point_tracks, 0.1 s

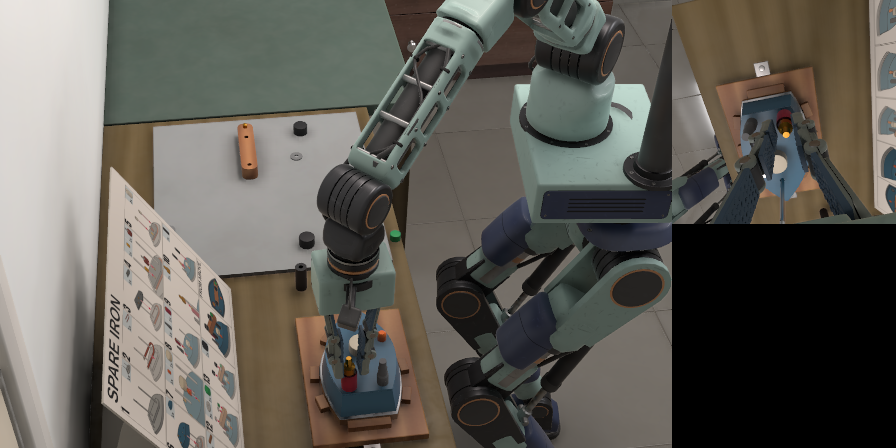R 19 181 1439, -1 75 66, -98 13 -16, 21. Base. Camera 1988, 1 -75 -66
0: (351.1, 295.6, 1.359)
1: (364.5, 356.7, 1.442)
2: (334.3, 361.3, 1.435)
base: (0.000, 0.000, 0.000)

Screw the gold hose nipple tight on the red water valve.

0: (351.0, 295.3, 1.359)
1: (364.2, 356.3, 1.442)
2: (334.4, 361.1, 1.436)
